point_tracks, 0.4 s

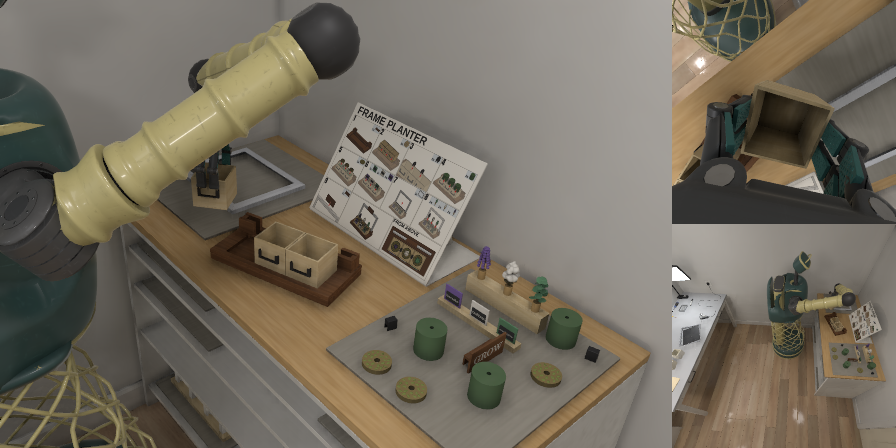R -284 -117 1595, -4 85 53, 17 -52 84, 81. Base. Camera 915, 4 -85 -53
0: (210.7, 125.6, 1.532)
1: (206.3, 183.1, 1.553)
2: (220.1, 163.3, 1.638)
base: (0.000, 0.000, 0.000)

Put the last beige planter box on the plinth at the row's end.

0: (233.0, 143.4, 1.474)
1: (223.7, 200.7, 1.502)
2: (246.2, 183.5, 1.572)
